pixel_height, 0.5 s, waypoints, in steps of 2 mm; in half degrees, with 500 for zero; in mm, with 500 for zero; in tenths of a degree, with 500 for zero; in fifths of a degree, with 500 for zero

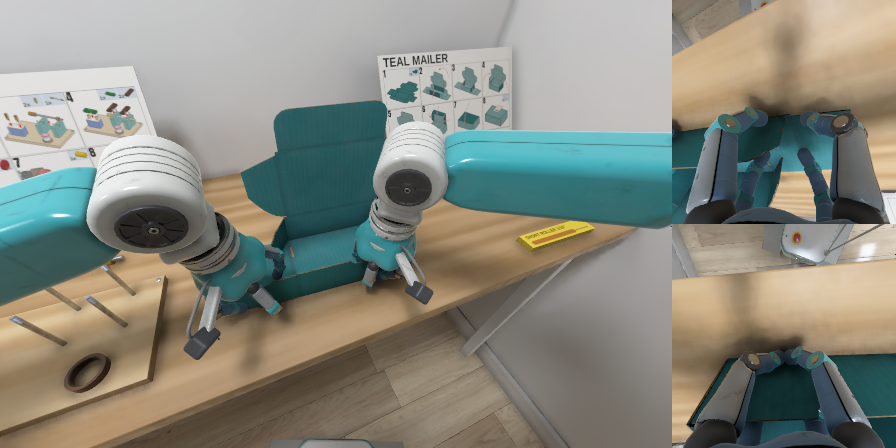R 64 335 239, -5 99 11, -87 -10 48, 1, tips 0 -7 123, 8 0 123, 0 7 123, -7 0 122. L -115 318 195, 12 97 21, -67 23 -70, 51, tips 0 33 123, 32 0 123, 0 -32 123, -32 0 123. Base. Head 1 43. Camera 1169, 0 68 73, 100 0 0

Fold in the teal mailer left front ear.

R373276410499500499499t500512493i484500490m500483490r517500490 L270265424502515503501t500500501i500500500m500500500r500500500 B500500500 E500500
